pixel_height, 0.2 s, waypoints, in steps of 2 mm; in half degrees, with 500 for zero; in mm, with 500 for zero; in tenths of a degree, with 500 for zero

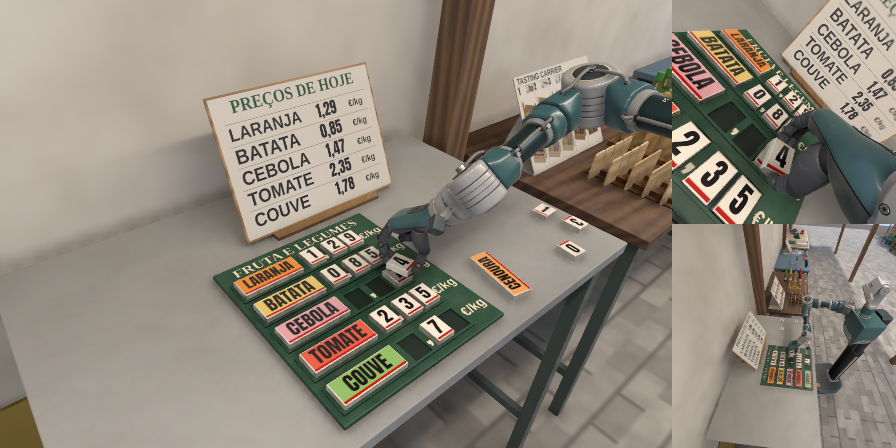R 143 597 728, -1 100 -1, -81 -1 58, 41, tips 14 19 124, 24 75 125, 7 75 125, -10 42 56, -22 41 51. Base. Camera 1536, 2 58 82, 100 -3 0

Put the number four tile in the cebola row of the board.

R384269467501525500485t502514498i499493499m500493498r500500500l500500499 B500500500
